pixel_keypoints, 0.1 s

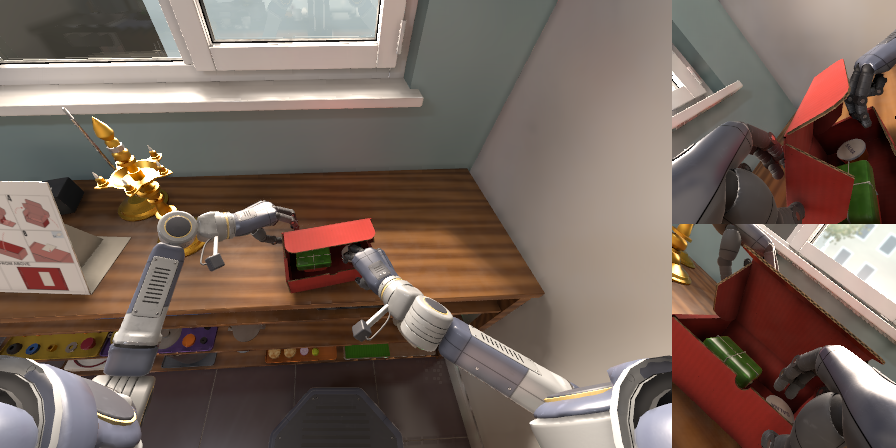R 46 114 625, -23 22 95, -41 -91 11, 42, tips 15 18 124, 24 75 126, 6 75 125, -10 40 66, -22 39 59. L -125 24 634, 47 38 79, -72 68 11, 33, tips 15 -22 124, 23 -72 125, 6 -69 125, -10 -41 64, -22 -40 59. Base. Head 0 50. Camera 632, 0 -64 -77

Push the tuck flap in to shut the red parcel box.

R540574447527596456516556458t500500500i500500500m500499500r500500499l500500500 L416484499444522499457504500t500500500i500500500m500500499r500500499l500500500 B500500500
